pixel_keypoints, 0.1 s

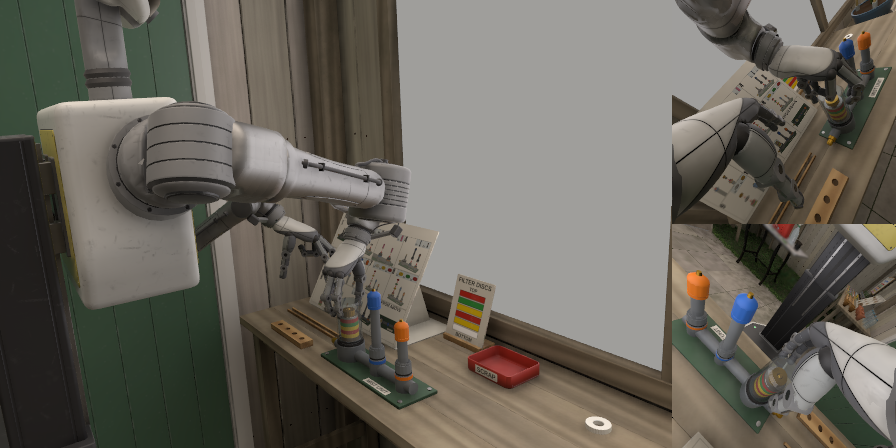R 28 187 1265, 7 97 21, -68 21 -70, 60, tips 12 13 134, 26 89 135, 6 89 136, -11 46 60. L -71 118 1375, 12 97 21, -99 12 -1, 104, tips 9 10 133, 26 -112 135, 6 -113 135, -11 -43 71. Base. Camera 585, -7 -97 -21

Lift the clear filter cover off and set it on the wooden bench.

R507545500525614493496627507t500500500i500500500m500500500r500499507 L464500500t500500500i500500500r500500500 B500500500
